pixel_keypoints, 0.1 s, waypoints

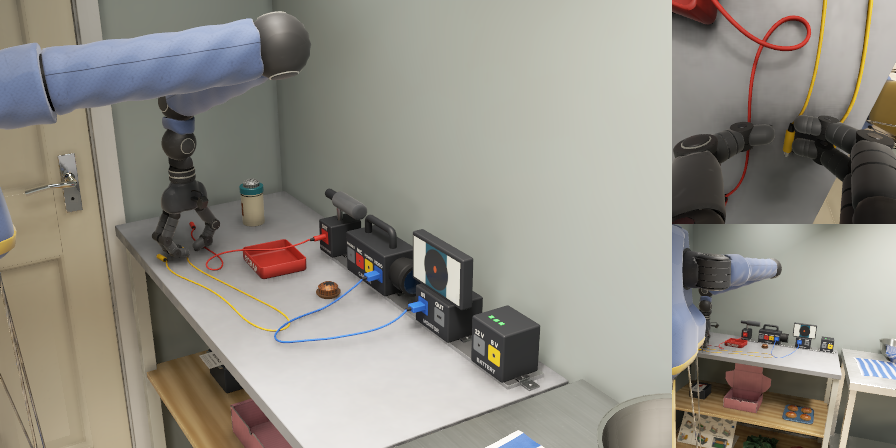R -342 64 2084, 3 93 37, -77 26 -58, 21, tips 0 -22 158, 15 21 160, -15 21 160. Camera 835, -3 -93 -37

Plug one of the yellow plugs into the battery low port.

R348467497359536497346542499t500500500i500500500m500500500
